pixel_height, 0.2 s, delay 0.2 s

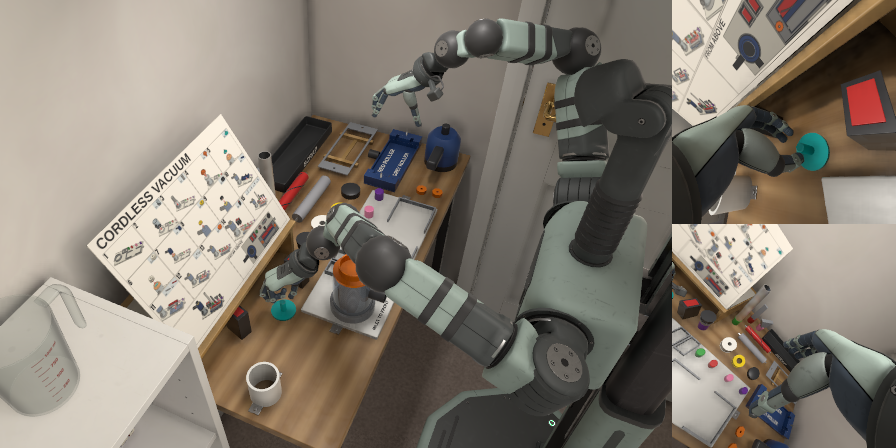R 129 731 1046, 0 100 0, -91 0 41, 81, tips 13 -10 103, 18 89 104, 3 90 105, -11 90 102. L -126 1034 792, 1 100 -1, 99 -1 11, 26, tips 13 -21 104, 20 -59 105, 5 -59 105, -9 -34 55. Base. Camera 1092, 0 71 70, 100 0 0

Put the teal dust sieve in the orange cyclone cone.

R396116361500500500500 L282299042501500500494t500497500i500501500m500501500r500500499 B500500500
